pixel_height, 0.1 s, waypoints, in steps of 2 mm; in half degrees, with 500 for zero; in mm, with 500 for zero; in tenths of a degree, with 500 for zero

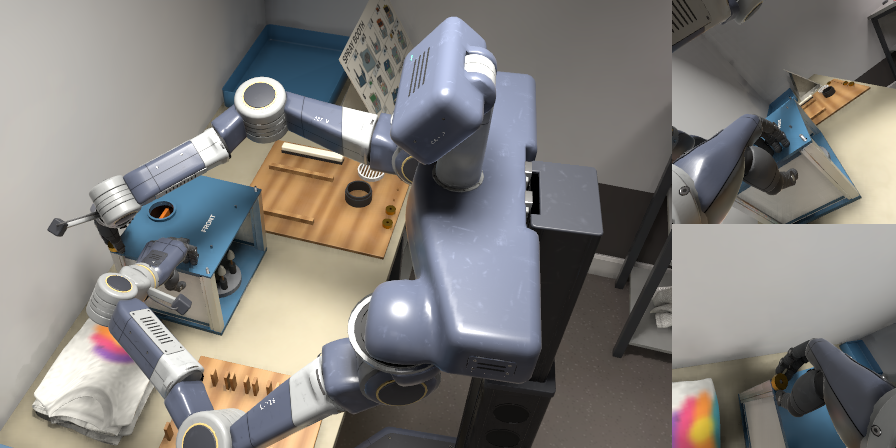R -440 1043 954, 0 100 0, -49 0 87, 19, tips 8 29 123, 24 64 125, 5 62 125, -11 43 56, -22 42 51. L -291 1054 889, 13 91 40, -28 42 -86, 34, tips 15 -22 124, 21 -71 125, 4 -71 125, -12 -72 121, -27 -73 109. Base. Camera 2055, 0 72 69, 100 0 0

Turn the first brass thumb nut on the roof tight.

R113243506499499500511t504493500i500507500m501507500r500498503l500499502 L186273497499500500499t500499500i500500500m501503501r500501500l500500500 B500500500
